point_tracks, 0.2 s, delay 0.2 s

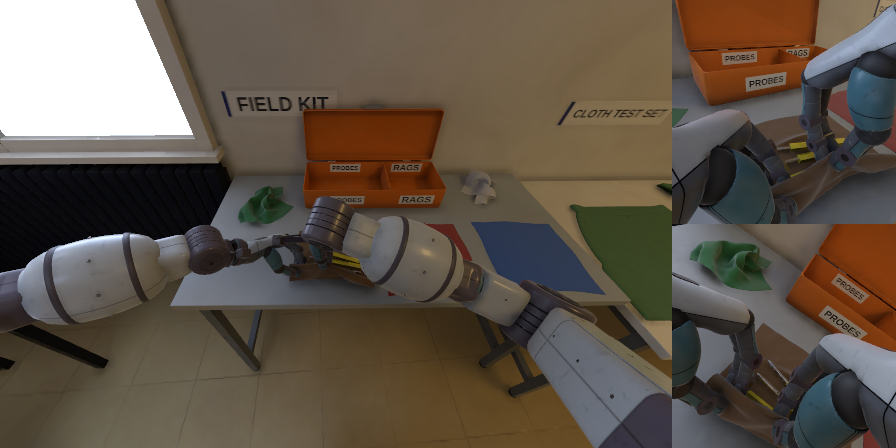R -34 109 670, 0 80 60, 0 -60 80, 0, tips 22 51 151, 29 69 153, 6 71 152. L -110 131 694, 55 71 45, -31 67 -67, 6, tips 23 -49 150, 30 -73 152, 6 -78 153. Base. Head 0 45. Camera 1447, 0 -71 -71
0: (320.9, 228.2, 0.598)
1: (322.4, 264.8, 0.662)
2: (322.7, 259.5, 0.678)
3: (0.022, 0.051, 0.151)
4: (0.029, 0.069, 0.153)
5: (0.006, 0.071, 0.152)
10: (268.8, 240.3, 0.640)
11: (294.8, 272.2, 0.685)
12: (298.7, 264.9, 0.702)
13: (0.023, -0.049, 0.150)
14: (0.030, -0.073, 0.152)
15: (0.006, -0.078, 0.153)
base: (0.000, 0.000, 0.000)
head: (0.001, 0.786)

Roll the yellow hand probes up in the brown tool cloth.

3: (0.023, 0.057, 0.148)
4: (0.029, 0.065, 0.151)
10: (268.8, 240.3, 0.640)
11: (295.3, 271.3, 0.687)
12: (298.2, 265.8, 0.700)
13: (0.023, -0.053, 0.149)
14: (0.030, -0.070, 0.153)
15: (0.006, -0.075, 0.153)
